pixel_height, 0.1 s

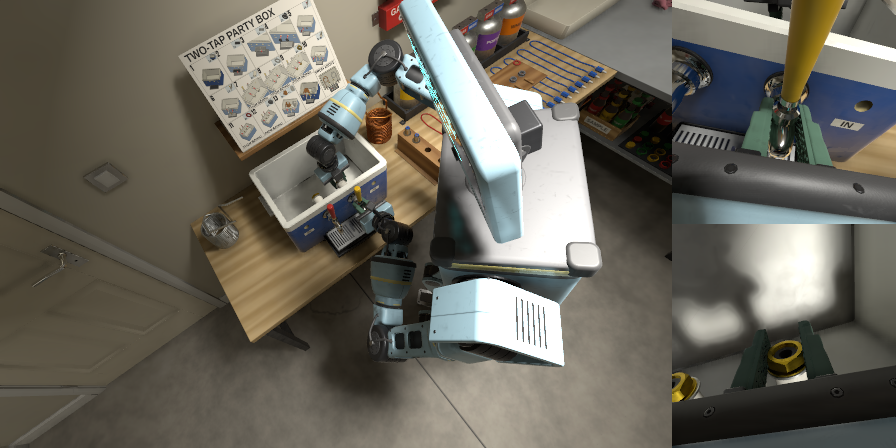R -137 933 668, 13 99 9, 83 -16 54, 30. L -65 916 558, -54 36 76, 82 2 57, 23. Base. Camera 1079, -14 87 46, 99 16 0

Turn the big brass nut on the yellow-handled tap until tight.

R339181148518501472470 L359203163500501500477 B500500500
